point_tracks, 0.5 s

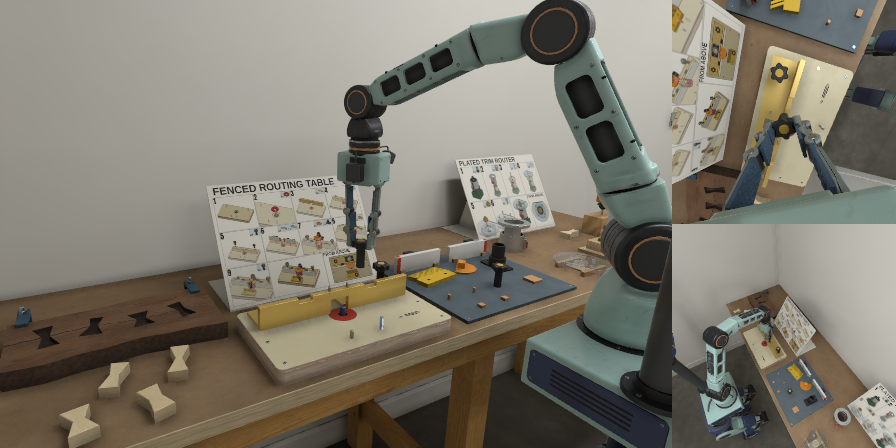R 54 29 967, -2 96 28, 88 15 -45, 33. Base. Camera 474, 2 -96 -28
0: (362.2, 181.3, 0.934)
1: (349.1, 234.5, 0.979)
2: (371.6, 238.4, 0.955)
base: (0.000, 0.000, 0.000)

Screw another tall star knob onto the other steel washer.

0: (308.5, 184.8, 0.890)
1: (303.5, 243.2, 0.918)
2: (312.3, 241.9, 0.927)
